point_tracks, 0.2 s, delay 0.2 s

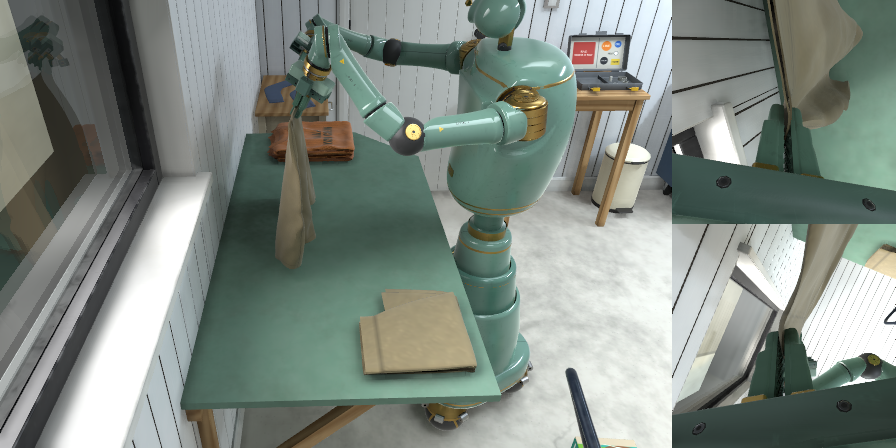R -110 -482 1732, -25 80 -55, 80 48 35, 4. L -102 -291 1445, -40 66 64, 83 56 -5, 3. Base. Camera 1039, 0 -83 -55
0: (310.0, 44.0, 1.798)
1: (296.4, 65.9, 1.728)
2: (302.6, 70.3, 1.736)
10: (313.1, 72.5, 1.368)
11: (299.3, 113.3, 1.444)
12: (291.9, 108.4, 1.445)
base: (0.000, 0.000, 0.000)

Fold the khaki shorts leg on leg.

0: (317.9, 52.8, 1.816)
1: (304.5, 75.3, 1.748)
2: (311.0, 80.2, 1.758)
10: (324.0, 85.6, 1.386)
11: (308.5, 124.8, 1.461)
12: (302.2, 120.6, 1.461)
